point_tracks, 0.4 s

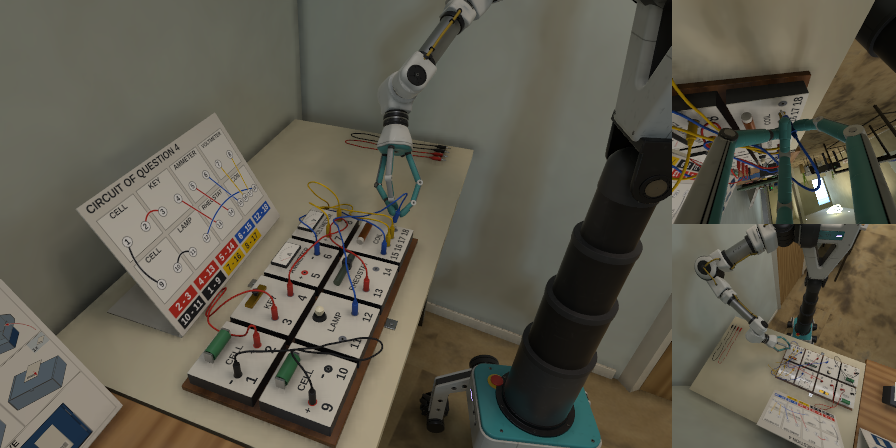R 130 -27 1068, -5 99 -13, 62 -7 -78, 16, tips 0 3 196, 17 12 198, 19 -10 178. Base. Camera 711, 0 -80 -60
0: (393.3, 160.7, 1.085)
1: (385.8, 212.1, 1.083)
2: (397.2, 210.6, 1.054)
3: (0.000, 0.003, 0.196)
4: (0.017, 0.012, 0.198)
5: (0.019, -0.010, 0.178)
base: (0.000, 0.000, 0.000)

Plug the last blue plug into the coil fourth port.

0: (384.6, 163.1, 1.087)
1: (387.1, 214.5, 1.081)
2: (392.6, 212.9, 1.063)
3: (0.000, 0.011, 0.192)
4: (0.001, 0.001, 0.192)
5: (0.018, -0.011, 0.178)
